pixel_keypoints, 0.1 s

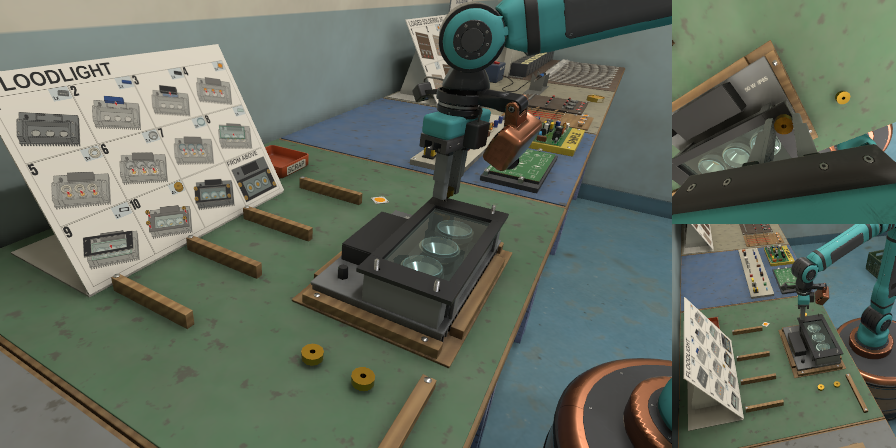R 175 -57 741, -4 89 46, 72 -30 62, 24. Camera 388, 4 -88 -47

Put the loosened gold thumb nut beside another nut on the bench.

R622326496606442507613438486
